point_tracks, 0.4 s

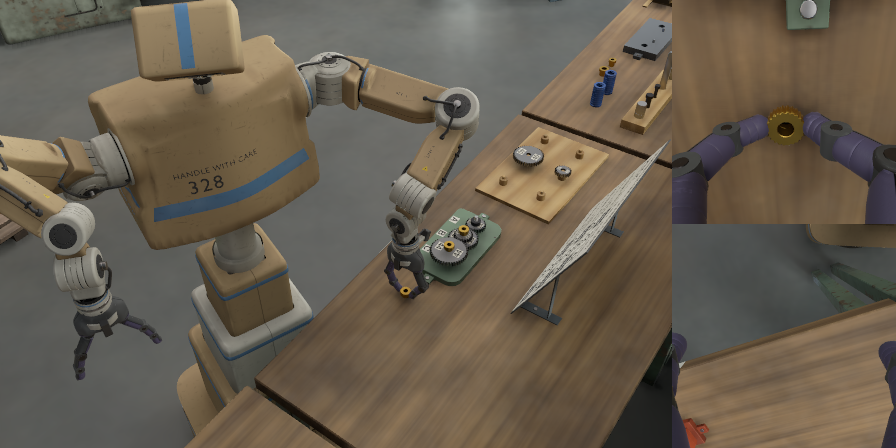R -403 243 1334, 6 72 69, 86 -39 32, 126, tips 0 -74 146, 0 74 147. L 163 155 1688, 6 72 69, 78 39 -48, 20, tips 0 20 145, 0 -17 145. Base. Camera 1308, -6 -72 -69
0: (99.0, 313.1, 1.251)
1: (79.3, 371.9, 1.310)
2: (155.0, 336.7, 1.357)
3: (0.000, -0.074, 0.146)
4: (0.000, 0.074, 0.147)
10: (404.6, 253.7, 1.605)
11: (411.5, 292.8, 1.678)
12: (397.3, 285.3, 1.697)
13: (0.000, 0.020, 0.145)
14: (0.000, -0.017, 0.145)
base: (0.000, 0.000, 0.000)

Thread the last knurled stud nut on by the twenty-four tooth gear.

0: (99.0, 313.0, 1.251)
1: (79.2, 371.9, 1.310)
2: (154.9, 336.6, 1.357)
10: (409.4, 233.3, 1.577)
11: (413.5, 272.7, 1.654)
12: (404.4, 268.0, 1.666)
13: (0.000, 0.009, 0.141)
14: (0.000, -0.001, 0.139)
